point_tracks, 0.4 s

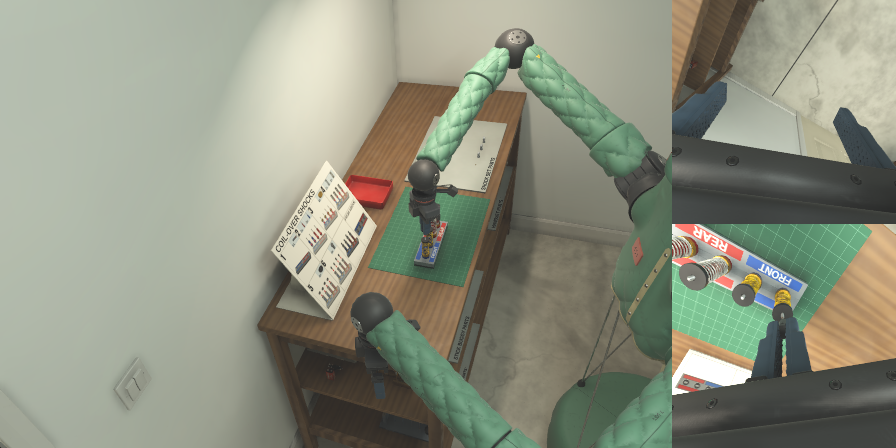R 271 15 1789, 12 73 67, 34 60 -72, 6. L 100 336 1348, 13 73 67, -3 68 -73, 110. Base. Camera 1395, -12 -73 -67
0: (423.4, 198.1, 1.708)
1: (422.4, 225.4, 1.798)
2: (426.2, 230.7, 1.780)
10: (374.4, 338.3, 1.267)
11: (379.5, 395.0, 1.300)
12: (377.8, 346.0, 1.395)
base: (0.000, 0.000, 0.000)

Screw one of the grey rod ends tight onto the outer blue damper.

0: (423.4, 202.0, 1.720)
1: (422.7, 229.6, 1.808)
2: (425.7, 233.7, 1.793)
10: (374.4, 338.3, 1.267)
11: (379.4, 395.0, 1.300)
12: (377.8, 346.0, 1.395)
